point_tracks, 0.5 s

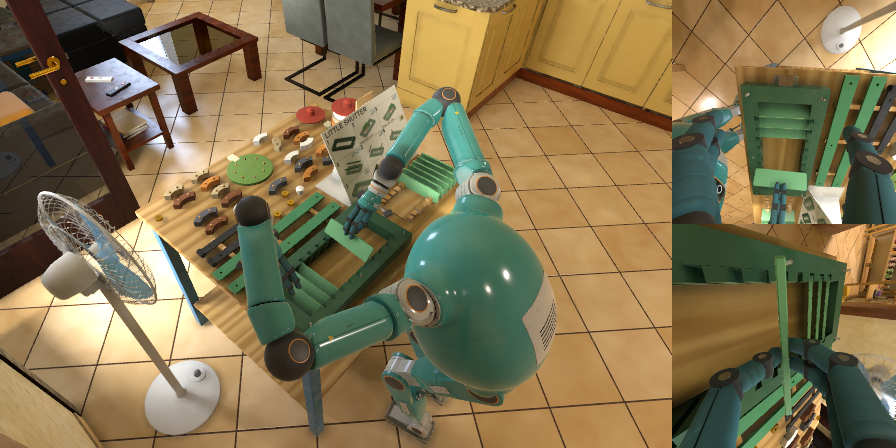R 50 29 1338, -50 84 20, -47 -7 -88, 2, tips 0 -9 145, 12 10 146, -12 10 146. L -158 120 1078, 7 62 78, -76 -48 45, 126, tips 0 75 145, 12 -74 147, -12 -74 147. Base. Camera 1122, 0 -67 -74
0: (370.5, 199.5, 1.313)
1: (352.3, 232.4, 1.347)
2: (349.3, 232.0, 1.328)
3: (0.000, -0.009, 0.145)
4: (0.012, 0.010, 0.146)
5: (-0.012, 0.010, 0.146)
10: (262.8, 242.9, 0.984)
11: (253.3, 255.6, 1.110)
12: (293.2, 286.1, 1.045)
13: (0.000, 0.075, 0.145)
14: (0.012, -0.074, 0.147)
15: (-0.012, -0.074, 0.147)
base: (0.000, 0.000, 0.000)

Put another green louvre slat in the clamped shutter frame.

0: (360.2, 213.9, 1.304)
1: (340.3, 246.6, 1.328)
2: (337.6, 246.0, 1.310)
3: (0.000, 0.016, 0.129)
4: (0.012, -0.010, 0.136)
5: (-0.012, -0.009, 0.136)
10: (262.8, 242.9, 0.983)
11: (253.3, 255.5, 1.110)
12: (293.2, 286.1, 1.045)
